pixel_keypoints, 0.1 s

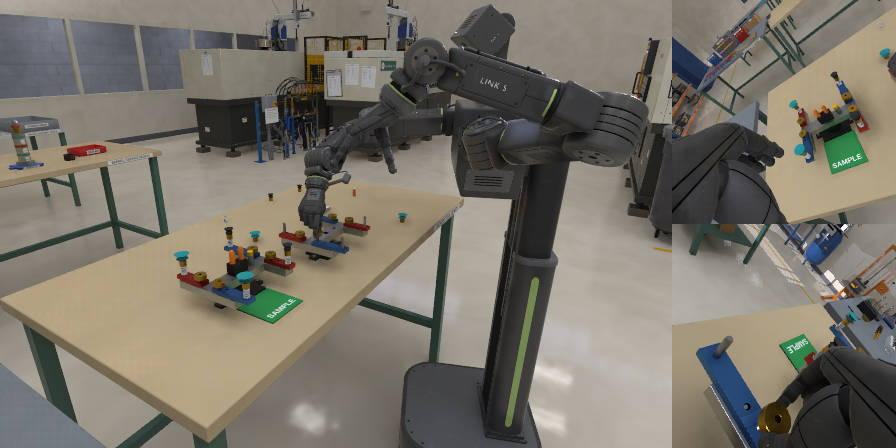R -51 22 1126, 0 93 36, -21 35 -91, 13, tips 13 21 104, 13 56 106, 6 38 53, -8 36 47, -18 35 43. L 52 -103 748, 0 93 36, 98 7 -19, 81, tips 13 10 103, 18 -89 104, 3 -89 105, -11 -90 102, -24 -88 86. Base. Camera 521, 0 -93 -36

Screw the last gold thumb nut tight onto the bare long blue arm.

R480451503481512497480517508t502518495i502482494r500500500l500500500 L529311500 B500500500
